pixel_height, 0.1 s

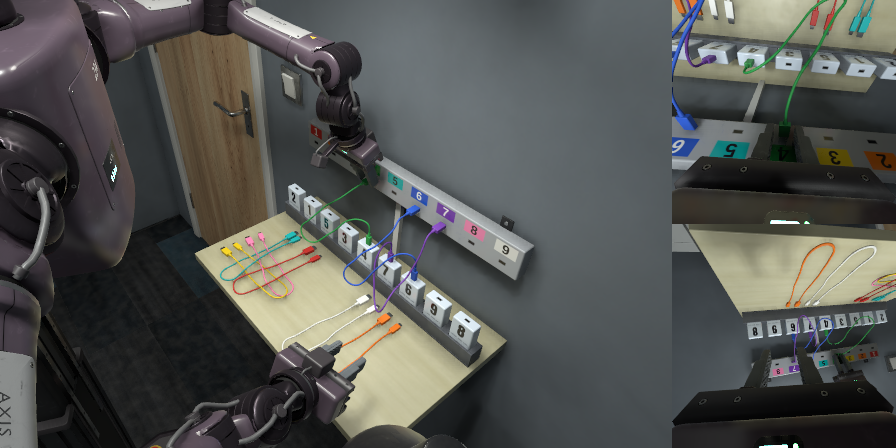R 17 635 443, 54 43 72, -78 -7 62, 36. L 68 579 868, 31 92 25, -63 0 78, 28. Base. Camera 796, 0 63 77, 100 0 0

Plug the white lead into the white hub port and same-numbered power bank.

R345356160500501501487 L366176218500501499500 B500500500
